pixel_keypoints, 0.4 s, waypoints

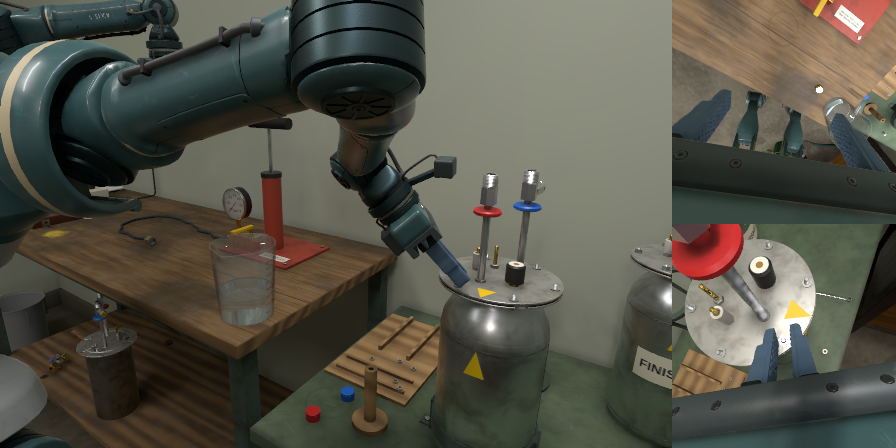R 170 69 618, 67 73 14, -9 27 -96, 15. L -347 -224 937, 0 96 29, 95 9 -31, 110. Base. Camera 1231, 0 -96 -29

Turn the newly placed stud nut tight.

R561479514614565509618577517 L330252500 B500500500
